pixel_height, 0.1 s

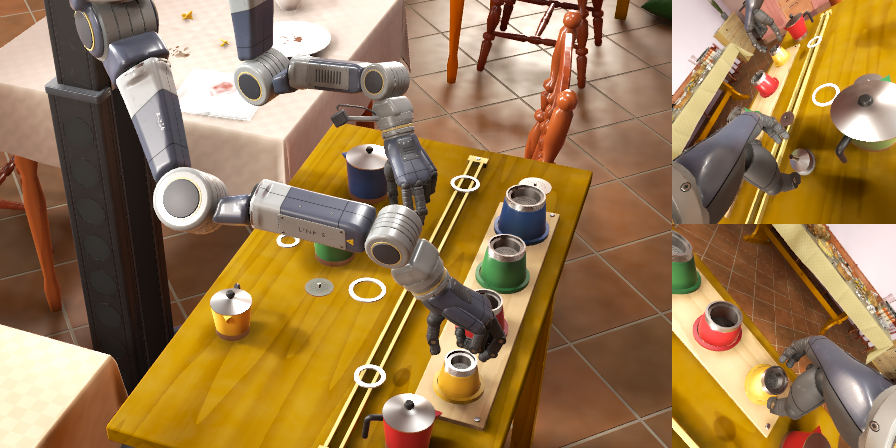R 187 1074 1168, -4 100 -2, 100 4 -6, 56, tips 15 11 124, 24 82 125, 6 82 125, -10 41 64, -22 39 58. L 121 1094 1553, 0 100 0, -40 0 92, 55, tips 15 -12 124, 23 -82 126, 7 -82 125, -10 -40 66, -21 -39 59. Base. Camera 1159, 0 59 81, 100 0 0

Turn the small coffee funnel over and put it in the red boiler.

R460338105502500497500t500500500i500500500m500500500r500499501l501500501 L401211065t500500500i500500500m500500500r500500500l500500500 B500500500
